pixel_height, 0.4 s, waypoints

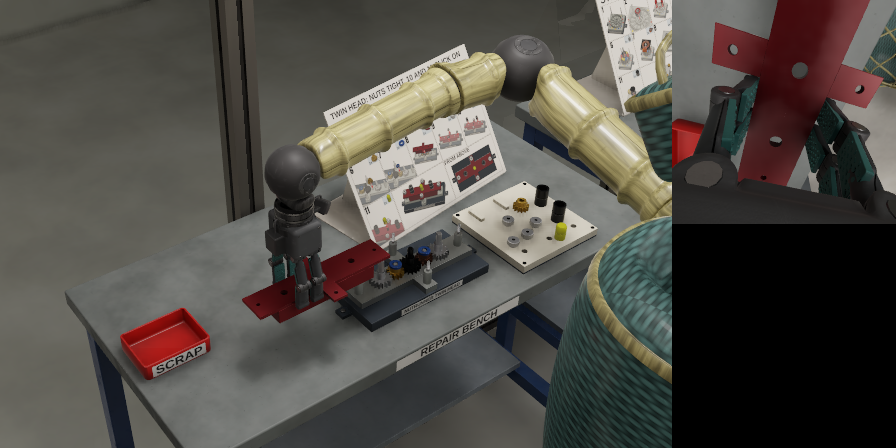R -65 1065 1235, 1 100 1, 59 0 -81, 57. Base. Camera 1211, 0 60 80, 100 0 0

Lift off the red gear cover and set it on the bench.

R261318117500498500490 B500500500
